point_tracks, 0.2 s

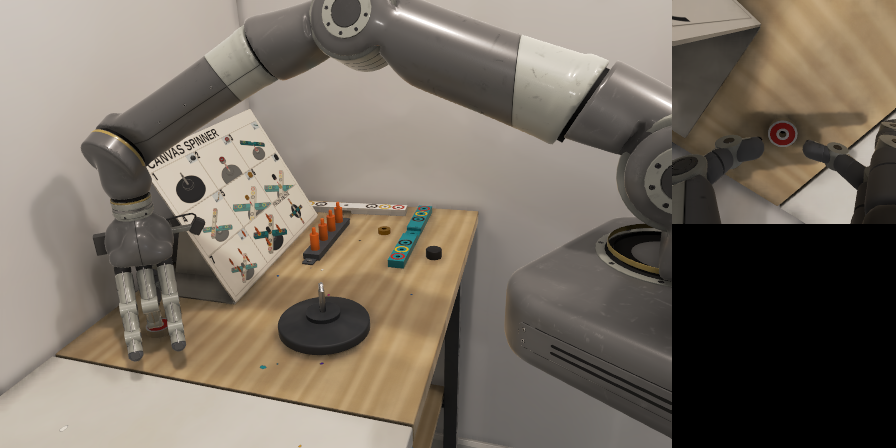R -298 146 918, 6 92 39, 32 35 -88, 44, tips 0 -35 158, 30 120 162, 0 32 160, -30 120 161. Base. Camera 508, -6 -92 -39
0: (140.3, 245.6, 0.871)
1: (153.9, 302.1, 0.946)
2: (155.2, 321.0, 0.890)
3: (0.000, -0.035, 0.158)
4: (0.030, 0.120, 0.162)
5: (0.000, 0.032, 0.160)
6: (-0.030, 0.120, 0.161)
base: (0.000, 0.000, 0.000)

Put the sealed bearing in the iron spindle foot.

0: (142.6, 253.9, 0.877)
1: (156.0, 309.4, 0.951)
2: (157.3, 328.6, 0.895)
4: (0.030, 0.124, 0.157)
6: (-0.030, 0.124, 0.157)
